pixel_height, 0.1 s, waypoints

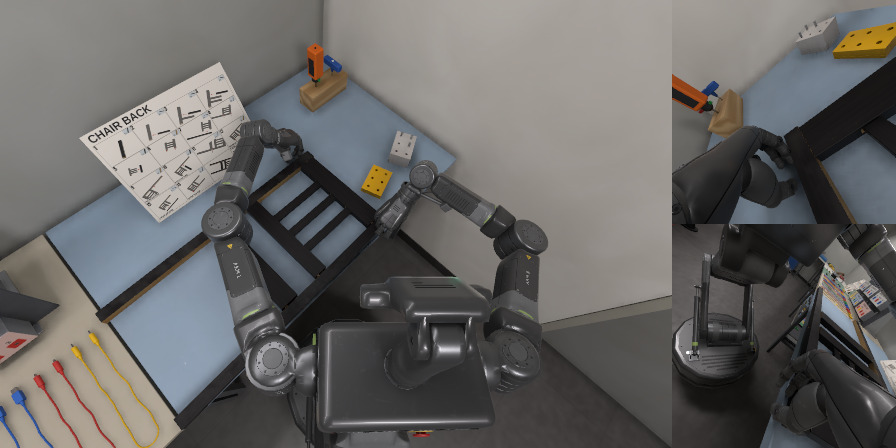R 229 913 412, 0 100 0, -69 0 -72, 19, tips 15 29 124, 23 64 125, 1 62 125, -10 40 66, -21 39 60. L -92 910 680, 0 100 1, -69 1 -73, 17, tips 15 -29 125, 28 -58 124, 7 -64 126, -10 -40 66, -22 -39 60. Base. Camera 930, 6 90 43, 100 -7 0

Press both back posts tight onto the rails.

R388230017500503500499t500500500i500500500m499497499r500500500l500500500 L291157016500502500501t500500499i502499501m500500499r500500500l500500500 B500500499
